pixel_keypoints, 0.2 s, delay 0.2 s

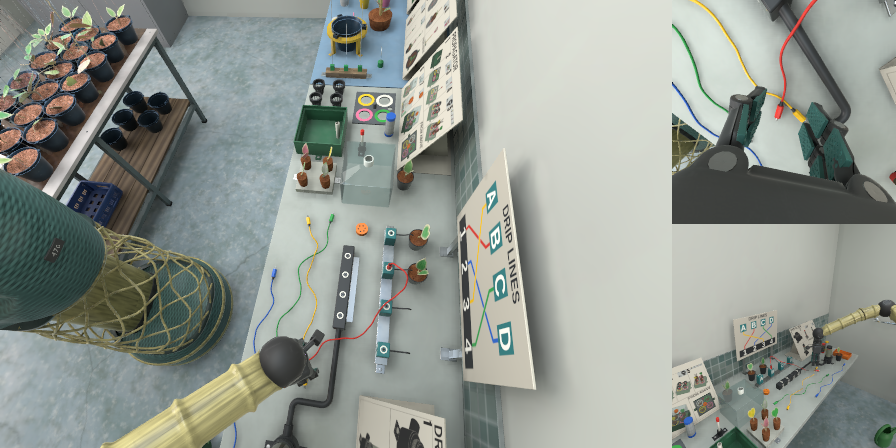R -83 350 759, 7 42 91, 45 80 -41, 55. Base. Camera 913, -6 -43 -90

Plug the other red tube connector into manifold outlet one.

R459705518462684515473726516 B500500500
